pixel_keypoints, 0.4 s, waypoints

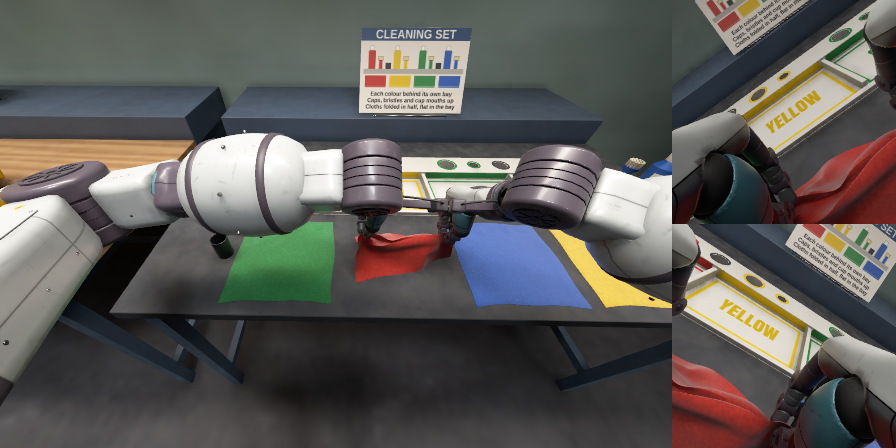R 256 26 545, 0 70 72, 8 -72 69, 0, tips 23 51 151, 31 70 154, 6 70 153. L 74 17 550, 0 70 72, -7 71 -70, 0, tips 22 -54 150, 30 -67 153, 6 -68 153. Base. Head 0 46. Camera 502, 0 -70 -72

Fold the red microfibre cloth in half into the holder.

R638436456616508463614498464t501516494i499487495m500495498 L539429457532502464532493465t502489496i500510496m500504498 E500500
